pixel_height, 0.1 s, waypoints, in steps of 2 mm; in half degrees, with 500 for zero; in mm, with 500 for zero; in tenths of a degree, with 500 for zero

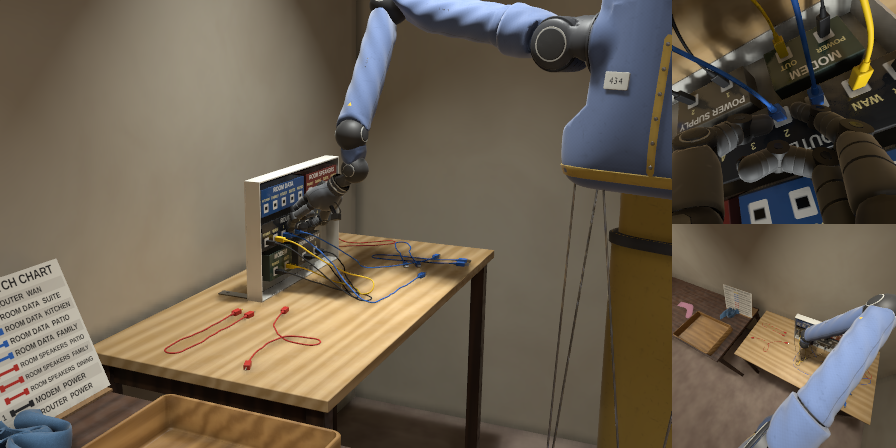R -118 571 2355, -64 69 34, -69 -33 -64, 0, tips 0 -24 167, 15 16 178, -15 -25 119. Base. Camera 1573, 0 23 97, 100 0 0

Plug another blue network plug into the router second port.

R294225501499500500501t500501500i500491498m500500500 B500500501
